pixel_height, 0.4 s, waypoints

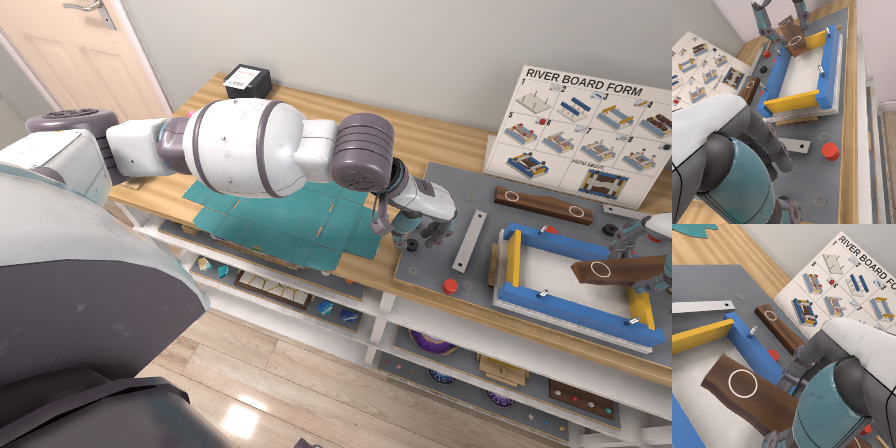R 543 536 289, 0 100 0, -9 0 100, 44, tips 21 23 153, 29 87 155, 5 88 154. L 154 530 345, 0 100 0, -98 0 -21, 33, tips 21 -32 153, 30 -85 155, 6 -85 154. Base. Camera 675, 0 81 59, 100 0 0

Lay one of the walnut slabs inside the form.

R586260122500546500486t503531493i500480495m500489497 L415239146500500500499t500500500i500500500m500500500 B500500500
